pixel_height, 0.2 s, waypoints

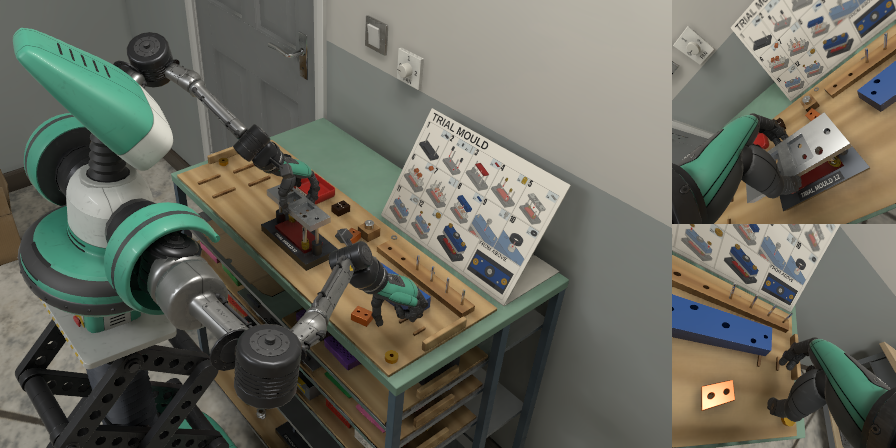R 126 1053 1062, 0 100 0, 96 0 29, 53, tips 15 13 124, 24 81 125, 6 81 125, -10 40 66, -22 39 60. L -84 993 1377, 0 100 0, -80 0 -61, 52, tips 15 -11 125, 24 -78 126, 6 -79 125, -10 -43 56, -22 -42 51. Base. Camera 1121, 0 61 79, 100 0 0

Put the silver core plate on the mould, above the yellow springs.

R394316067500500500501t500500500i500500500m500500500r500500500l500500500 L298204123500500500485t502473495i499514498m500514497r500500500l500500500 B500500500
